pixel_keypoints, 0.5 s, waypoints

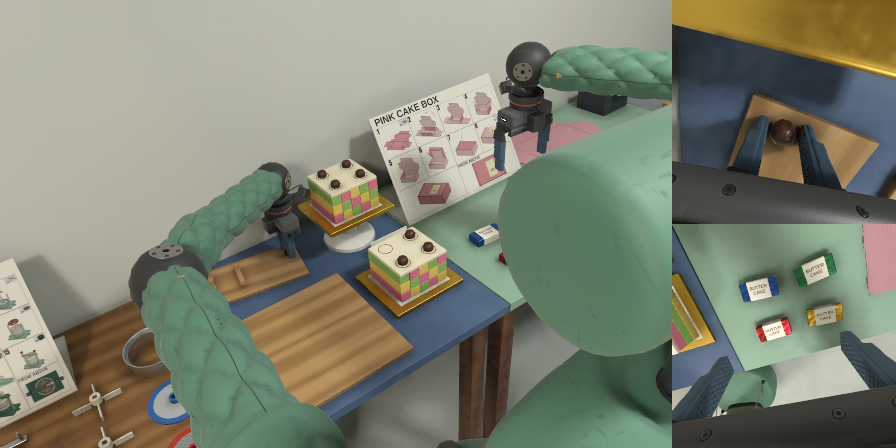R 412 -151 1199, 12 81 58, 88 -36 31, 110. L -124 66 1393, 13 81 57, 52 44 -73, 32. Camera 1642, -12 -81 -58

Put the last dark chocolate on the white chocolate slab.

R687322500 L442473494454536497447525492
